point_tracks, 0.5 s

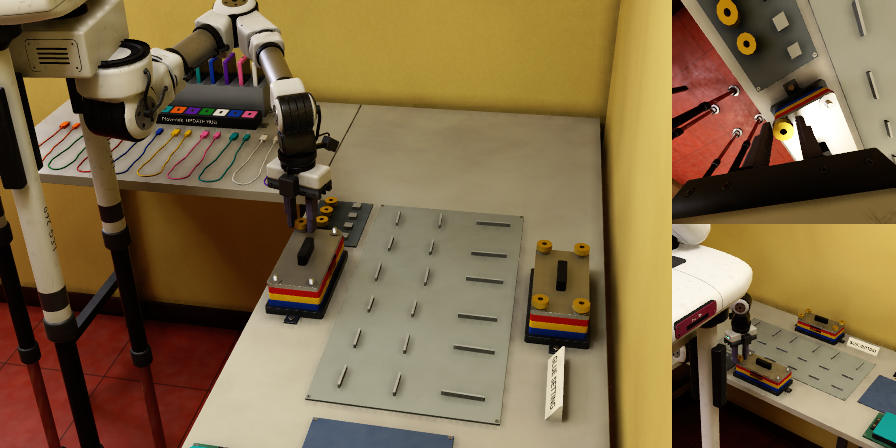R -63 -2 1688, 4 86 51, 86 23 -45, 32. Base. Camera 929, -4 -86 -51
0: (297.2, 164.6, 1.626)
1: (289.4, 218.6, 1.699)
2: (313.0, 224.9, 1.676)
base: (0.000, 0.000, 0.000)

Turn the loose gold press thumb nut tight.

0: (297.2, 164.6, 1.627)
1: (296.0, 221.2, 1.690)
2: (306.2, 222.5, 1.685)
